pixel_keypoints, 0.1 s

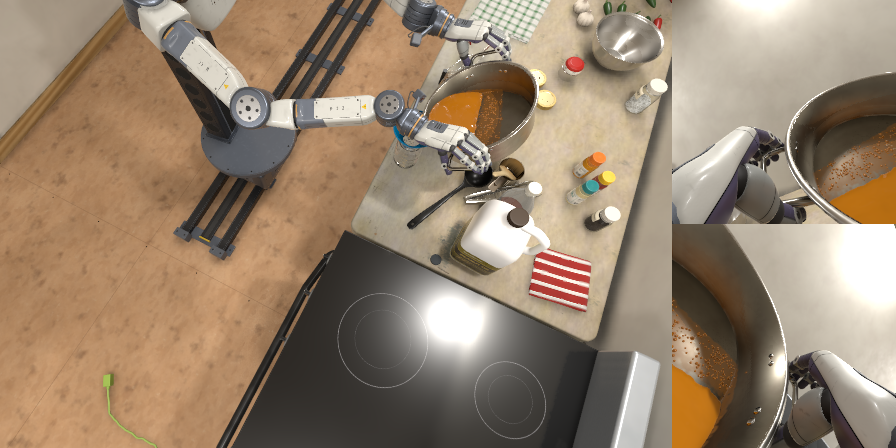R 301 -134 877, 52 75 41, 67 -5 -74, 79, tips 15 1 126, 21 97 126, 4 94 126, -12 91 122, -27 92 108. L 391 -410 973, 60 64 48, -65 5 75, 72, tips 14 -7 125, 21 -99 125, 4 -89 125, -12 -88 122, -27 -89 109. Base. Camera 918, 0 -33 -95

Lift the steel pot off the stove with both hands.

R606345498612415492645406503t503536499i499469500m500484498r500500500l500500500 L628199499636269493664252504t503465496i499535500m501516498r500500500l500498500 B500500500
